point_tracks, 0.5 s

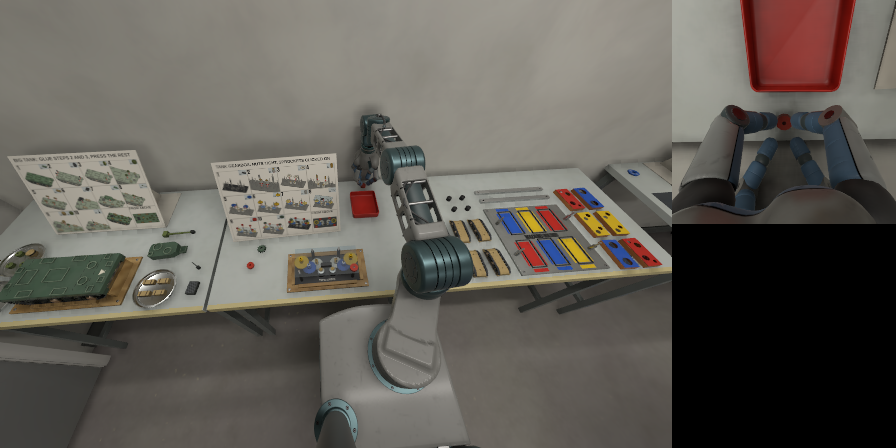R 126 -201 1010, 0 58 81, -75 -54 38, 31, tips 0 -25 157, 25 0 157, 0 25 157, -26 0 157. Base. Camera 755, 0 -58 -82
0: (366.0, 156.6, 0.912)
1: (367.5, 181.1, 1.000)
2: (358.4, 175.9, 1.019)
3: (0.000, -0.025, 0.157)
4: (0.025, 0.000, 0.157)
5: (0.000, 0.025, 0.157)
6: (-0.026, 0.000, 0.157)
base: (0.000, 0.000, 0.000)

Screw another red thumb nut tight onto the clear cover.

0: (365.1, 162.6, 0.937)
1: (366.1, 185.7, 1.026)
2: (358.4, 181.1, 1.043)
3: (0.000, -0.022, 0.157)
4: (0.021, 0.000, 0.157)
5: (0.000, 0.020, 0.157)
6: (-0.022, 0.000, 0.157)
